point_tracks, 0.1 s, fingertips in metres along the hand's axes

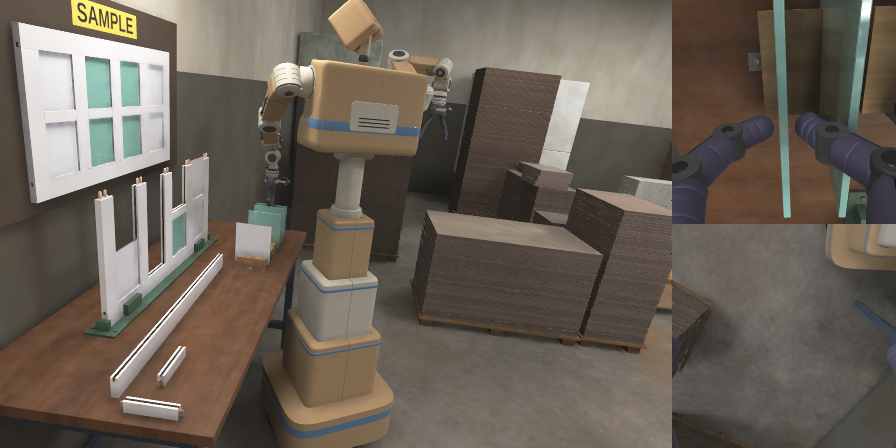R 452 -407 1977, -11 95 30, -90 3 -44, 126, tips 0 -74 146, 0 74 147. L -313 -87 2020, -11 94 33, -7 32 -95, 13, tips 0 15 146, 0 -14 146. Base. Camera 1453, 11 -95 -30
0: (436.6, 109.3, 1.941)
1: (444.2, 136.6, 2.008)
2: (419.1, 134.8, 1.945)
3 thumb: (0.000, -0.074, 0.146)
4 index: (0.000, 0.074, 0.147)
10: (270.7, 180.2, 1.981)
11: (268.5, 205.7, 2.004)
12: (270.1, 203.8, 2.036)
13 thumb: (0.000, 0.015, 0.146)
14 index: (0.000, -0.014, 0.146)
base: (0.000, 0.000, 0.000)

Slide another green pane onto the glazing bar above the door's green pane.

0: (436.6, 109.3, 1.941)
1: (444.3, 136.6, 2.008)
2: (419.2, 134.8, 1.945)
10: (270.8, 180.2, 1.981)
11: (268.7, 205.4, 2.009)
12: (269.8, 204.0, 2.031)
13 thumb: (0.000, 0.010, 0.146)
14 index: (0.000, -0.010, 0.146)
